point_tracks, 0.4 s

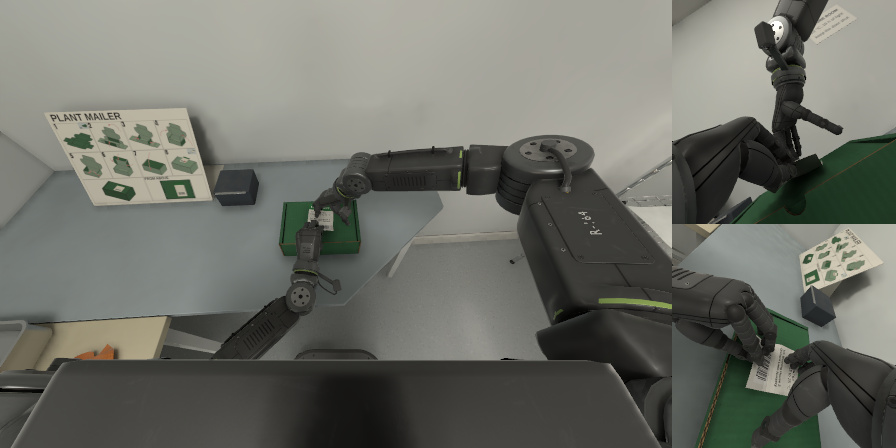R -12 -17 653, 15 61 78, -89 -26 38, 81, tips 13 -11 103, 18 89 104, 3 90 105, -11 90 102, -23 85 87. L -44 13 631, 16 -41 90, 6 91 41, 0, tips 13 -33 104, 18 -41 105, 3 -44 105, -11 -42 102, -23 -39 92. Base. Head 0 56. Camera 638, 0 -56 -83
0: (322.9, 186.7, 0.560)
1: (346.6, 221.5, 0.634)
2: (316.1, 212.9, 0.672)
3: (0.013, -0.011, 0.103)
4: (0.018, 0.089, 0.104)
5: (0.003, 0.090, 0.105)
6: (-0.011, 0.090, 0.102)
7: (-0.023, 0.085, 0.087)
10: (307.6, 249.6, 0.524)
11: (319.6, 230.8, 0.635)
12: (319.0, 224.4, 0.627)
13: (0.013, -0.033, 0.104)
14: (0.018, -0.041, 0.105)
15: (0.003, -0.044, 0.105)
16: (-0.011, -0.042, 0.102)
17: (-0.023, -0.039, 0.092)
base: (0.000, 0.000, 0.000)
head: (0.001, 0.977)

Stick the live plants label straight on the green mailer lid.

0: (323.2, 193.3, 0.566)
1: (346.6, 227.1, 0.640)
2: (316.4, 218.3, 0.678)
3: (0.013, -0.010, 0.103)
5: (0.004, 0.090, 0.105)
7: (-0.024, 0.088, 0.085)
10: (307.7, 249.5, 0.524)
11: (319.6, 230.9, 0.636)
12: (319.0, 224.3, 0.627)
13: (0.016, -0.041, 0.101)
14: (0.017, -0.035, 0.103)
15: (0.004, -0.043, 0.104)
17: (-0.022, -0.039, 0.091)
